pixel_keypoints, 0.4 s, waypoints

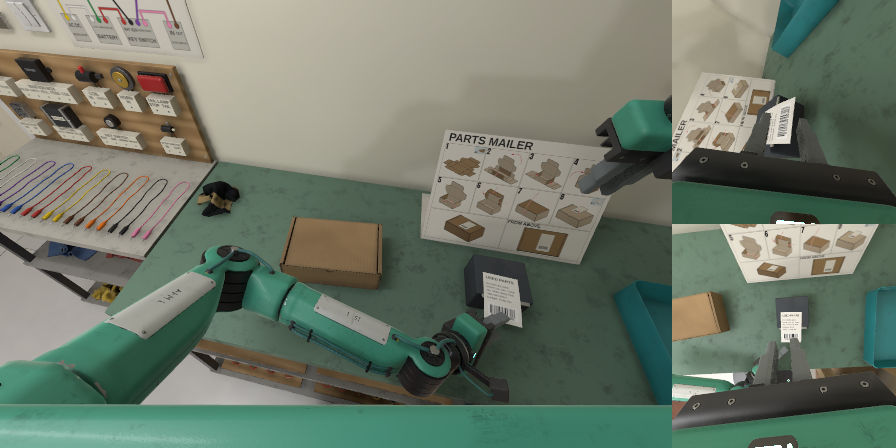R 358 -54 389, 3 42 91, 99 9 -8, 16. L 321 205 570, 86 -14 49, -11 89 44, 35. Base. Head 0 50. Camera 669, 0 -64 -77

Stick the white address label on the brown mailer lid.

R855340500 L623670553655655547665626548 B500500500
